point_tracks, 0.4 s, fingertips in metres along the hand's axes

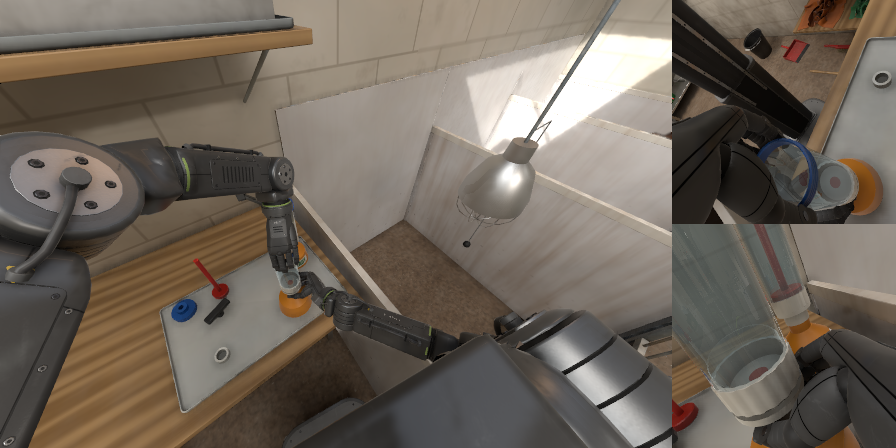R -132 190 680, -90 28 34, 3 -74 68, 34, tips 13 11 104, 17 58 105, 4 57 106, -10 61 102, -23 61 91. L -134 74 552, -3 52 85, -13 -85 52, 58, tips 11 -5 105, 18 -75 105, 4 -76 105, -11 -69 102, -24 -70 91. Base. Camera 1570, 0 -68 -73
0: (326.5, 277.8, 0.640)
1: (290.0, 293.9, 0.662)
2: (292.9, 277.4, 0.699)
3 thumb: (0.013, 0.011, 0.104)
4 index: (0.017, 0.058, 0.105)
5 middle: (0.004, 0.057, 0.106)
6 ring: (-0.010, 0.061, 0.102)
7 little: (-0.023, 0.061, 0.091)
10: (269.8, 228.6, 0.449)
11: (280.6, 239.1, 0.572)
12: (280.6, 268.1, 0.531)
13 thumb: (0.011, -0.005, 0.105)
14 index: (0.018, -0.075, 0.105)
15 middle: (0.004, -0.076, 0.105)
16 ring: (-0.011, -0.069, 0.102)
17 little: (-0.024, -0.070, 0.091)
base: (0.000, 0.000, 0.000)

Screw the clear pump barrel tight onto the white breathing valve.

0: (326.5, 277.9, 0.641)
1: (290.4, 291.6, 0.668)
2: (292.5, 279.7, 0.695)
3 thumb: (0.013, 0.046, 0.094)
4 index: (0.017, 0.041, 0.100)
5 middle: (0.004, 0.048, 0.103)
6 ring: (-0.010, 0.057, 0.101)
7 little: (-0.024, 0.058, 0.091)
10: (278.7, 225.3, 0.456)
11: (266.0, 241.2, 0.564)
12: (295.2, 265.7, 0.539)
13 thumb: (0.012, 0.006, 0.105)
14 index: (0.017, -0.086, 0.105)
15 middle: (0.004, -0.087, 0.105)
16 ring: (-0.011, -0.084, 0.102)
17 little: (-0.023, -0.082, 0.089)
